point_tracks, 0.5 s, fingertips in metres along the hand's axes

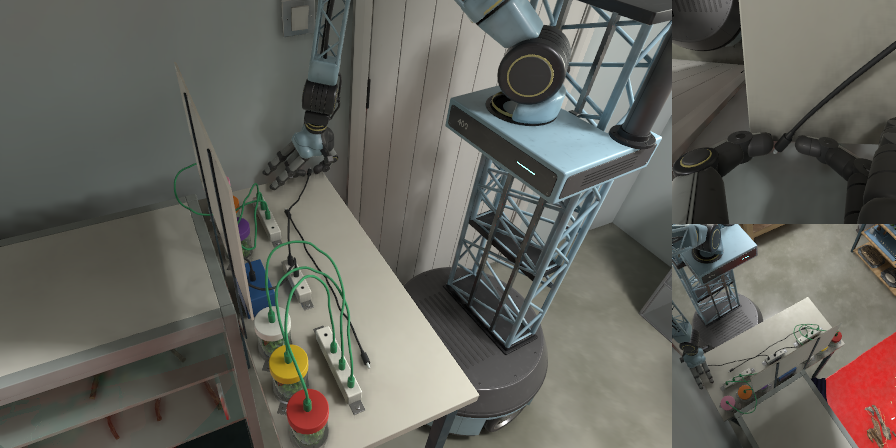R -80 -154 1397, -14 62 77, -90 24 -36, 25, tips 0 -25 158, 30 124 158, 0 23 160, -30 124 157. Camera 1678, 1 -74 -67
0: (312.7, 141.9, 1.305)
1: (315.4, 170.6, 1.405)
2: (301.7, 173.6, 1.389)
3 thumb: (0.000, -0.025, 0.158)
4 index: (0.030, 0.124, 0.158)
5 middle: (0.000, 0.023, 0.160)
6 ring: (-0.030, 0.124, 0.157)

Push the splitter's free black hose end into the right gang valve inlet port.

0: (312.8, 141.9, 1.305)
1: (313.1, 171.0, 1.403)
2: (304.1, 173.0, 1.392)
3 thumb: (0.000, -0.019, 0.157)
4 index: (0.030, 0.125, 0.157)
5 middle: (0.000, 0.014, 0.160)
6 ring: (-0.030, 0.124, 0.158)
